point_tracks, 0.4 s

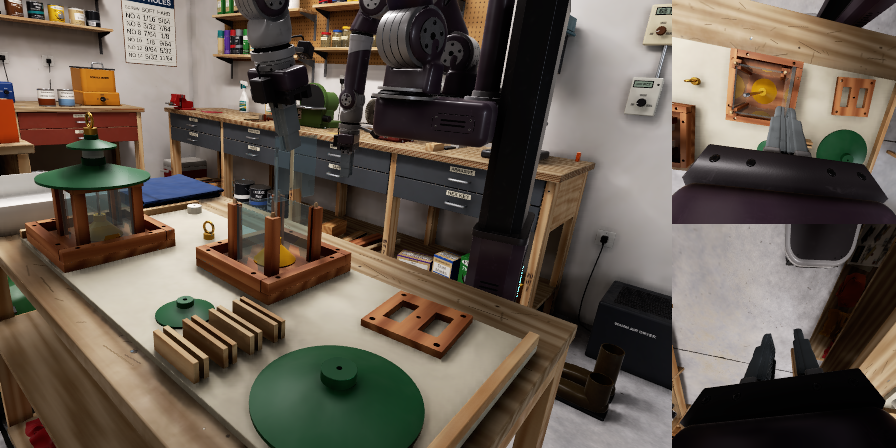R 33 -165 1373, -7 95 31, -26 28 -92, 28. L -79 -143 743, 13 85 51, 74 25 -62, 3. Base. Camera 1175, 7 -95 -31
0: (348.3, 133.1, 1.336)
1: (347.1, 169.9, 1.395)
2: (343.5, 172.5, 1.350)
10: (275.0, 68.1, 0.683)
11: (293.6, 141.0, 0.736)
12: (284.6, 139.2, 0.750)
base: (0.000, 0.000, 0.000)

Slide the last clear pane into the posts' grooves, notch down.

0: (348.2, 133.0, 1.336)
1: (346.9, 169.9, 1.395)
2: (343.3, 172.4, 1.350)
10: (276.7, 77.2, 0.691)
11: (294.4, 148.4, 0.746)
12: (286.6, 146.7, 0.758)
